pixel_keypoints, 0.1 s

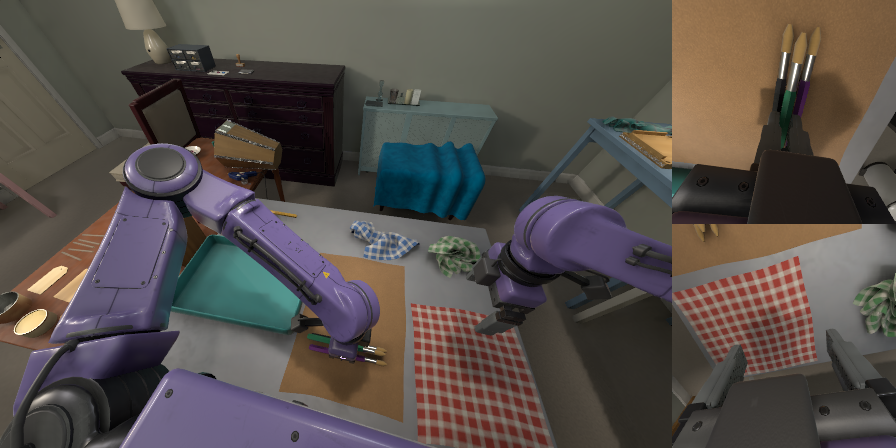R 277 147 429, 0 66 75, 23 -73 64, 94. L 20 269 503, 0 66 75, -21 73 -65, 12. Base. Camera 591, 0 -66 -75

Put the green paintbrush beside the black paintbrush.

L511652504508686508509669499 B500500500
